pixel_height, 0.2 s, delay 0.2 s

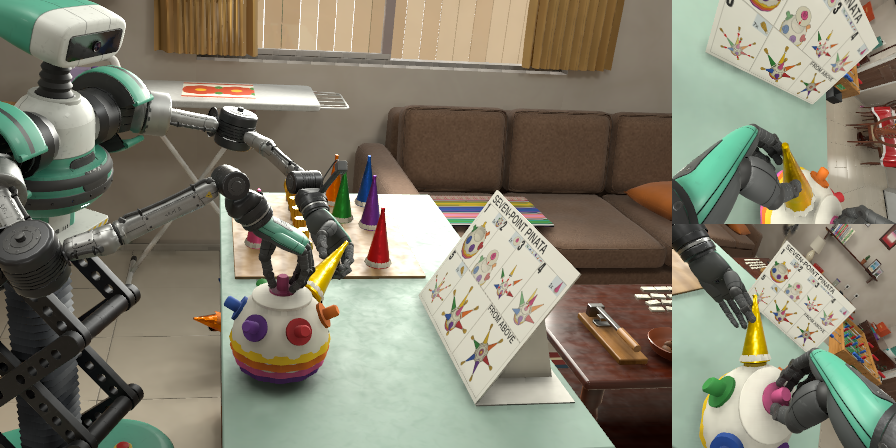R -51 616 1234, -1 100 0, 97 0 24, 23, tips 15 25 124, 22 63 126, 4 62 125, -12 57 122, -28 59 109. L 34 640 1376, -12 23 -97, -76 -65 -6, 31, tips 19 -22 125, 22 -67 126, 4 -69 125, -12 -61 121, -28 -63 109. Base. Camera 801, 3 37 93, 100 -7 0

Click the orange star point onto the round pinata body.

R284279186499544500523t501492500i499513500m500514500r500520500l500519500 L343229191510487501536t496516499i500479500m500481500r500474500l501476500 B500500500
